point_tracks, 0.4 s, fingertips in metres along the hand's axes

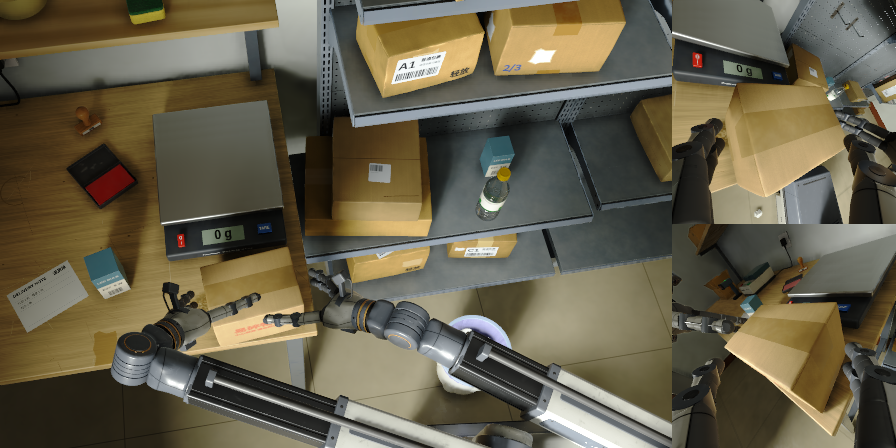R -79 141 1400, -83 -14 54, 54 -47 70, 126, tips 0 -75 145, 12 74 147, -12 74 146. L -219 144 1383, 44 -30 85, 87 -9 -48, 126, tips 0 75 145, 12 -74 146, -12 -74 146. Camera 1680, 2 -44 -90
0: (346.2, 309.7, 1.335)
1: (271.0, 318.1, 1.349)
2: (315.0, 276.9, 1.451)
3 thumb: (0.000, -0.075, 0.145)
4 index: (0.012, 0.074, 0.147)
5 middle: (-0.012, 0.074, 0.146)
10: (180.5, 325.5, 1.281)
11: (251.1, 297.7, 1.348)
12: (189.5, 300.5, 1.418)
13 thumb: (0.000, 0.075, 0.145)
14 index: (0.012, -0.074, 0.146)
15 middle: (-0.012, -0.074, 0.146)

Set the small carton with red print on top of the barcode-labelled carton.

0: (330.9, 315.3, 1.344)
1: (256.5, 323.1, 1.359)
2: (301.8, 281.8, 1.460)
3 thumb: (0.000, -0.075, 0.146)
4 index: (0.012, 0.073, 0.147)
5 middle: (-0.012, 0.074, 0.147)
10: (198.0, 327.9, 1.294)
11: (266.9, 300.2, 1.361)
12: (204.8, 302.1, 1.431)
